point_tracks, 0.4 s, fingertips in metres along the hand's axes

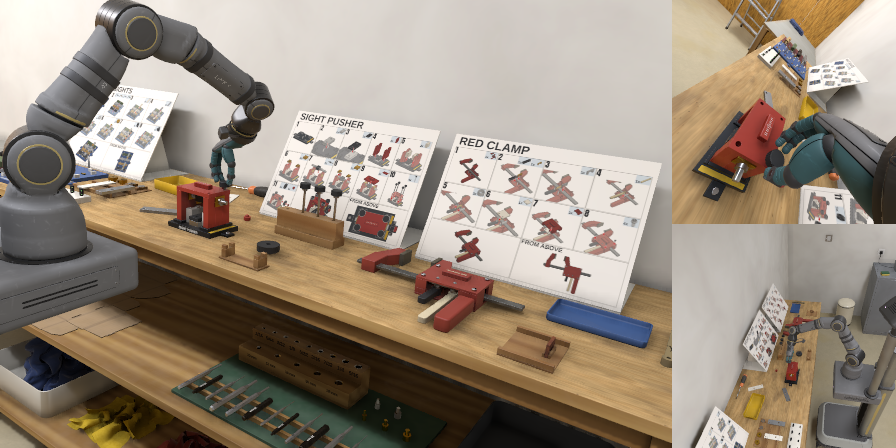R -259 -104 1330, -6 96 29, -68 -25 69, 30, tips 12 18 105, 20 61 106, 5 60 105. Base. Camera 422, 7 -96 -28
0: (223.3, 126.0, 1.296)
1: (229.0, 180.2, 1.313)
2: (217.4, 176.0, 1.347)
3 thumb: (0.012, 0.018, 0.105)
4 index: (0.020, 0.061, 0.106)
5 middle: (0.005, 0.060, 0.105)
base: (0.000, 0.000, 0.000)

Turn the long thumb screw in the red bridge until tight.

0: (223.8, 126.7, 1.296)
1: (234.3, 179.1, 1.334)
2: (212.5, 178.4, 1.327)
3 thumb: (0.012, 0.017, 0.105)
